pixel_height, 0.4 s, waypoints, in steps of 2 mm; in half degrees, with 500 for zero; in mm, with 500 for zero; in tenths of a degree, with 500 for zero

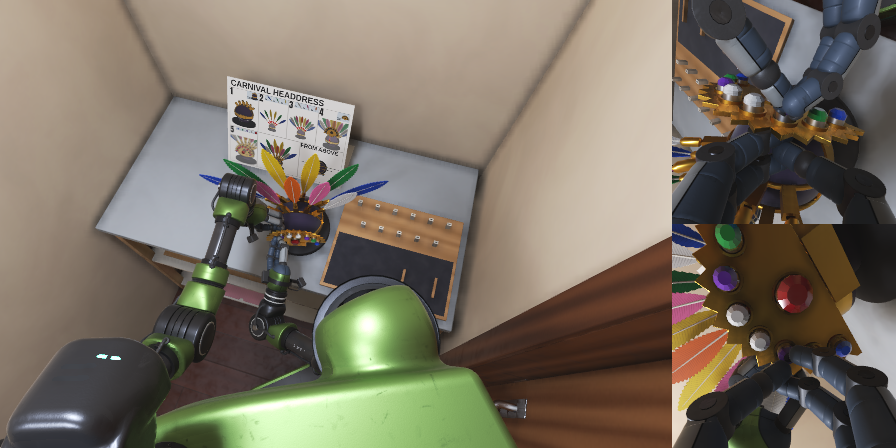R -161 1060 437, -6 10 99, -50 86 -11, 0, tips 0 -3 143, 12 13 148, -12 -1 143. L -164 1064 482, 57 82 4, -82 57 -8, 0, tips 0 0 138, 12 -1 145, -12 1 144. Base. Camera 2022, 0 91 42, 100 0 0

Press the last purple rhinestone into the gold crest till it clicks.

R278236481500500500501t500529478i500468483m500483490 L278231478499501500500t500510504i500497502m500495503 B500500500
